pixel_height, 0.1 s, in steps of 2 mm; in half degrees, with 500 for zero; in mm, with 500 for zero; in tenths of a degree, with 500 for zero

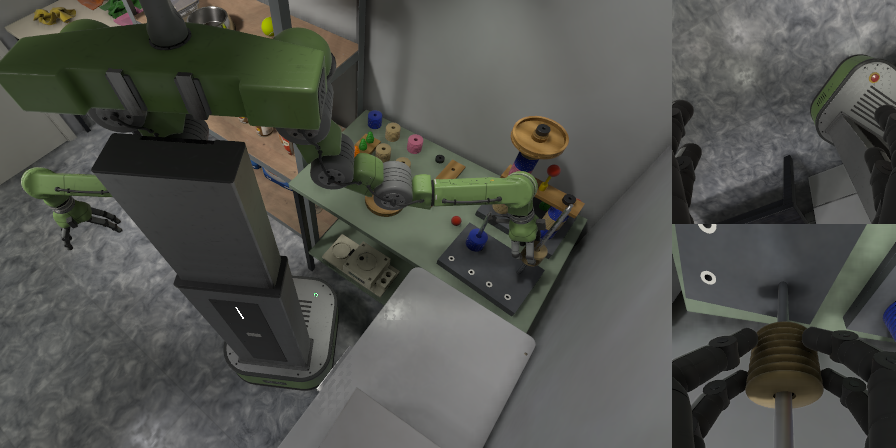R 519 1036 567, 38 91 -18, 41 0 91, 31, tips 18 -26 145, 18 21 144, -18 34 146, -18 -35 146. L -791 1052 657, 0 100 0, 91 0 40, 126, tips 18 74 147, 18 -74 147, -18 -74 147, -18 74 147. Base. Camera 1942, -3 84 54, 100 3 0

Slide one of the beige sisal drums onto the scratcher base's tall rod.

R520257427500500500501t500500500i500500500m500487497r500514497 L093232445500500500500
